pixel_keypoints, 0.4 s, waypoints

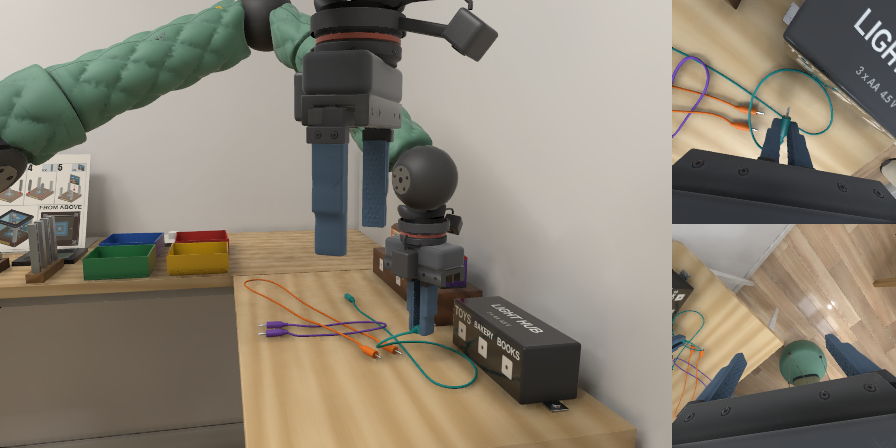R 15 0 407, -1 99 16, -31 15 -94, 110. L 121 142 751, 1 98 19, 59 14 -79, 11. Base. Camera 325, 0 -99 -17

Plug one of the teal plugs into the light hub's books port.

R520257499538480500491520500 L623555376624698380617689376 B500500500
